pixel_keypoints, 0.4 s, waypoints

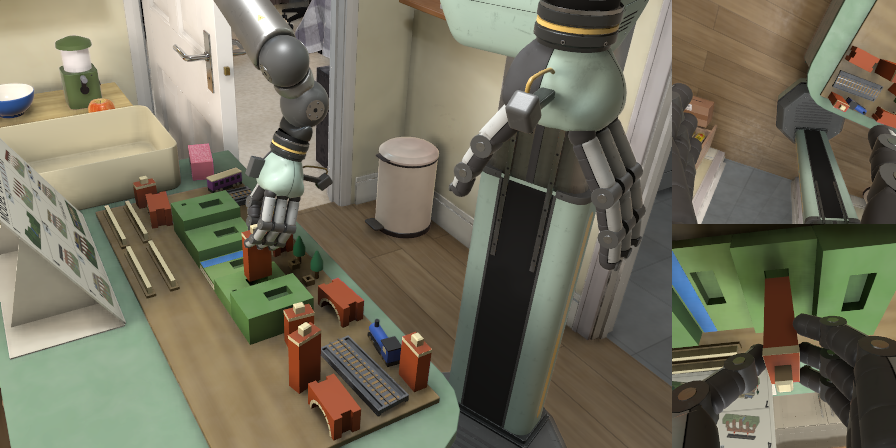R -130 19 1094, -34 89 29, 50 43 -75, 17, tips 0 -19 144, 23 16 146, 0 16 146, -23 16 146. L 175 -14 570, -2 85 53, -76 -36 54, 126, tips 0 76 145, 23 -74 147, 0 -74 147, -23 -74 147. Base. Camera 729, 2 -85 -53

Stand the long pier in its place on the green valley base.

R446426504421518500427527509t500520492i500487495m500488495r500488495 L727276500 B500500500
